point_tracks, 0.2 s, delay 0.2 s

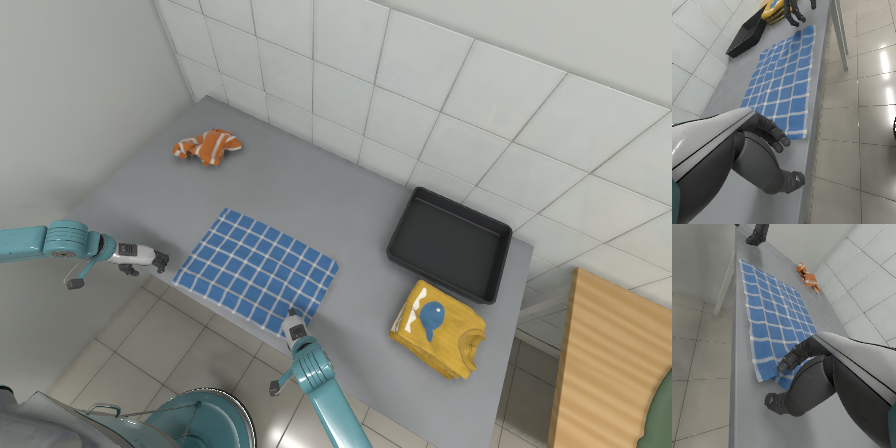R -107 300 807, -6 50 86, -36 -82 45, 45, tips 15 21 124, 21 72 125, 4 91 126. L -523 129 847, -24 51 83, -92 16 -36, 43, tips 15 -18 124, 21 -76 125, 4 -76 126. Base. Camera 1692, 7 -47 -88
0: (291.5, 327.3, 0.703)
1: (298.2, 349.1, 0.792)
2: (290.7, 324.9, 0.821)
3: (0.015, 0.021, 0.124)
4: (0.021, 0.072, 0.125)
5: (0.004, 0.091, 0.126)
10: (133.1, 250.7, 0.748)
11: (133.2, 271.9, 0.836)
12: (159.3, 267.1, 0.859)
13: (0.015, -0.018, 0.124)
14: (0.021, -0.076, 0.125)
15: (0.004, -0.076, 0.126)
base: (0.000, 0.000, 0.000)

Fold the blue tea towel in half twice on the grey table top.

0: (288.1, 323.8, 0.707)
1: (293.1, 345.1, 0.797)
2: (289.4, 322.8, 0.824)
3: (0.016, 0.021, 0.124)
5: (0.004, 0.076, 0.126)
13: (0.015, -0.017, 0.124)
15: (0.004, -0.077, 0.125)
